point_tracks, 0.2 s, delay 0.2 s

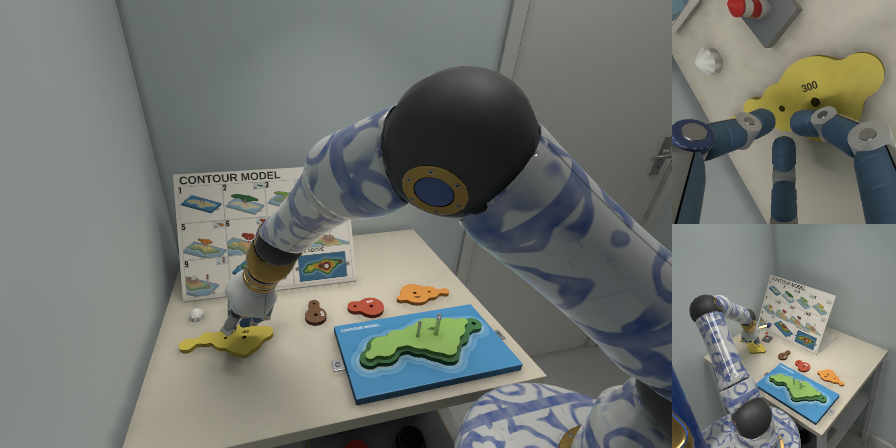R -193 188 653, -44 65 62, 53 74 -40, 13, tips 0 -16 146, 12 7 145, -12 7 145. Base. Camera 529, 1 -89 -46
0: (253.7, 287.1, 0.578)
1: (232.4, 312.7, 0.659)
2: (239.5, 327.2, 0.646)
3: (0.000, -0.016, 0.146)
4: (0.012, 0.007, 0.145)
5: (-0.012, 0.007, 0.145)
base: (0.000, 0.000, 0.000)

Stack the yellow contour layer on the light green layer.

0: (246.1, 292.8, 0.581)
1: (229.5, 314.2, 0.669)
2: (237.7, 330.4, 0.655)
3: (0.000, -0.017, 0.146)
4: (0.014, 0.009, 0.146)
5: (-0.014, 0.008, 0.147)
